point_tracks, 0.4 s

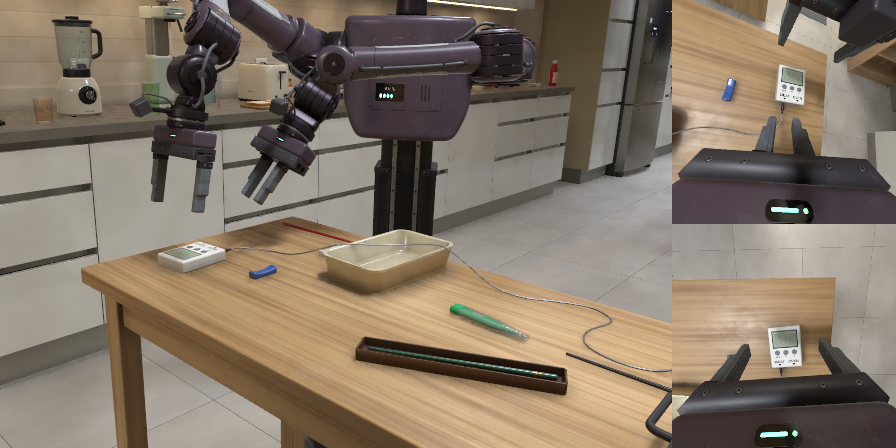R -268 -41 1072, -14 98 12, -78 -19 60, 98. L -148 -55 1156, -54 84 -11, -75 -42 51, 22. Base. Camera 381, 2 -96 -27
0: (184.6, 127.9, 1.058)
1: (199.4, 204.9, 1.037)
2: (155.1, 193.5, 1.107)
10: (289.3, 138.4, 1.169)
11: (245.7, 188.2, 1.167)
12: (261.5, 197.2, 1.145)
base: (0.000, 0.000, 0.000)

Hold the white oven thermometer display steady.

done
